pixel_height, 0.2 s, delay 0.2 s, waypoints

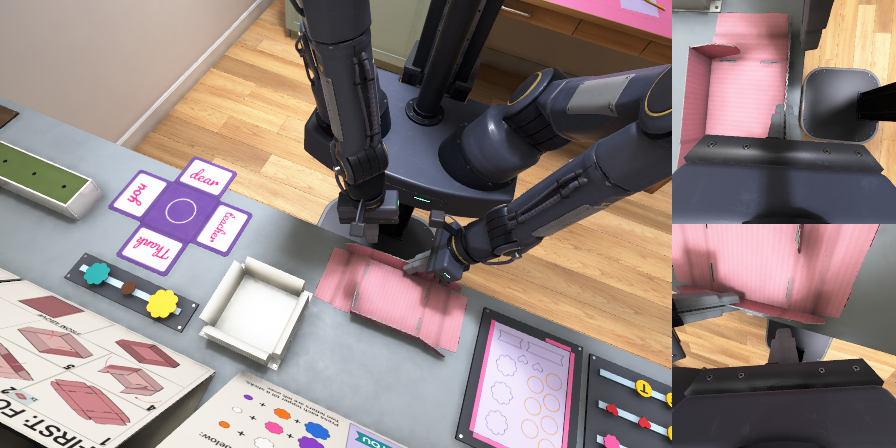R 137 701 394, 24 97 -10, -96 25 10, 0. L 217 719 336, -51 86 8, 35 12 93, 1. Base. Camera 745, 7 86 51, 100 -9 0

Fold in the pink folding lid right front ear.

R354249024504516498500 L410266026500500500499 B500500500
